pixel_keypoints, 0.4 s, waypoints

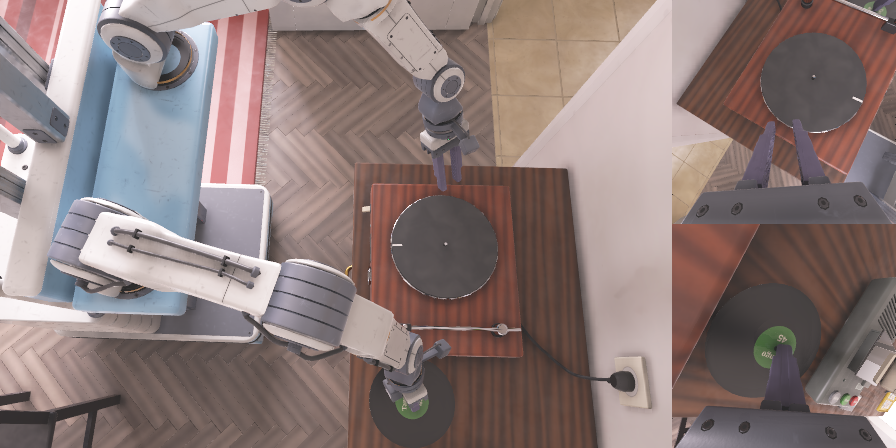R 156 361 964, 22 64 74, 40 63 -67, 0. L 227 -89 964, 25 62 75, -84 52 -14, 25. Camera 1045, -1 -28 -96

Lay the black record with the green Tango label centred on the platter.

R538743498548766501555778502 L596293487593376489612352492
